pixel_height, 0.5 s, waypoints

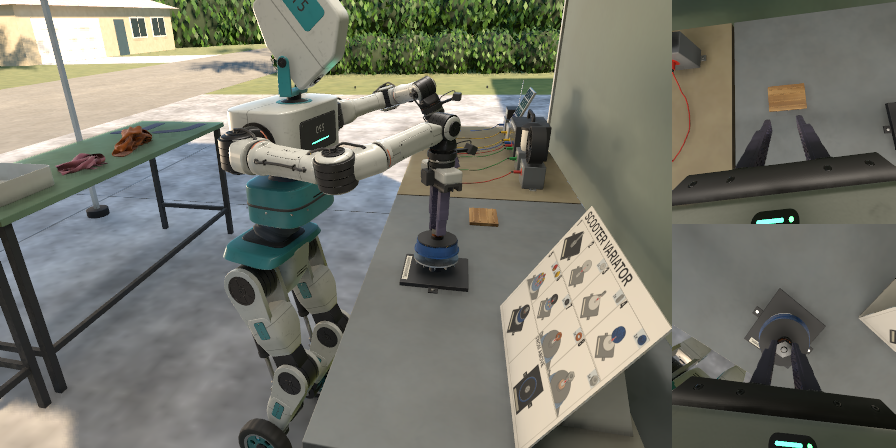R 242 492 1088, -1 100 0, 26 0 -97, 26. L 374 435 1479, 41 91 -8, -19 0 -98, 46. Base. Camera 625, -1 40 92, 100 3 0

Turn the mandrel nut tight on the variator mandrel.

R437227133500627500474 L454161190 B500500500
